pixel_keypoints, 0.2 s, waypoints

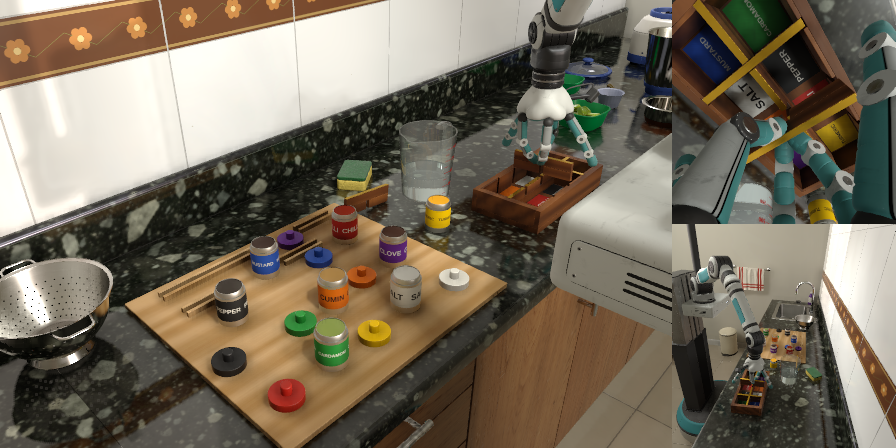R 421 -139 1247, 7 88 48, -70 38 -61, 4, tips 0 -9 146, 95 -30 143, 6 8 146, -6 8 146, -96 -31 142. Base. Camera 1463, -3 -86 -50

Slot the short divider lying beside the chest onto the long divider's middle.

R705316504705397505697406500t500527479i500500500m486479482r514481483l500500500 B500500500
